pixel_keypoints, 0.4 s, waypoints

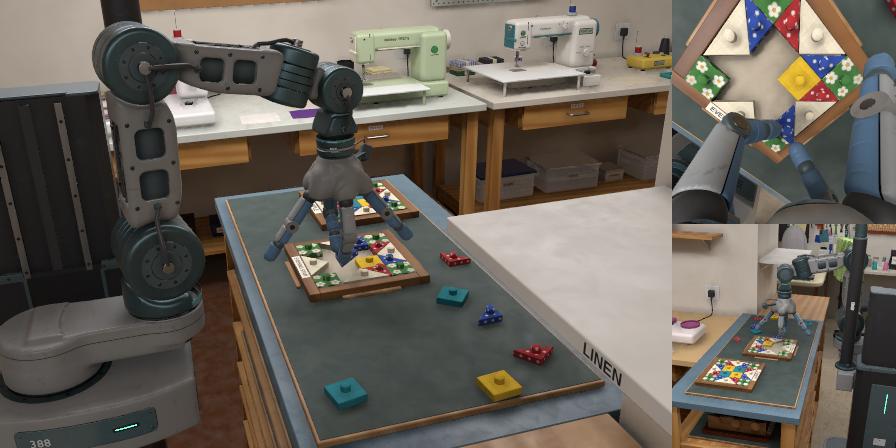R 7 38 1125, 4 92 39, 27 36 -89, 21, tips 0 -18 157, 114 0 146, 0 22 157, -114 0 146. Base. Camera 547, -4 -92 -39

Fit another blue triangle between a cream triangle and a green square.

R500435502502533496506543508t500503499i500500500m500493497r500500500 B500500500
